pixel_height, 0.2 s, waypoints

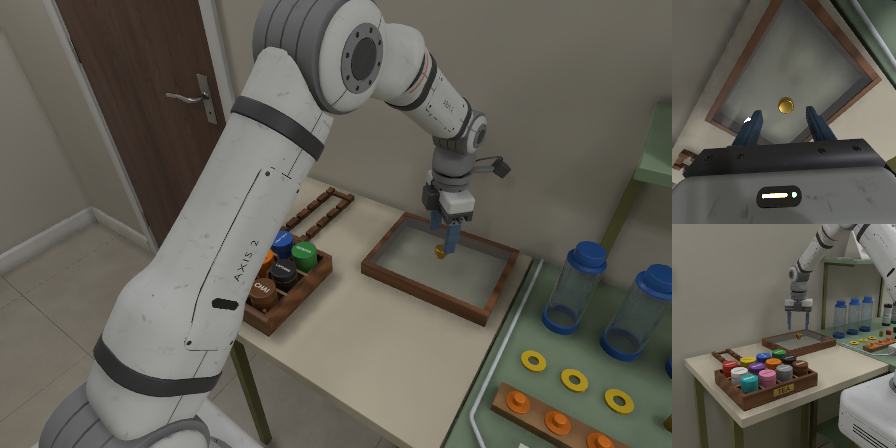R 183 542 624, -1 100 -1, 17 0 -98, 62. Base. Camera 627, -3 63 78, 100 5 0

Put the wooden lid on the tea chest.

R441237079500500499500 B500500500
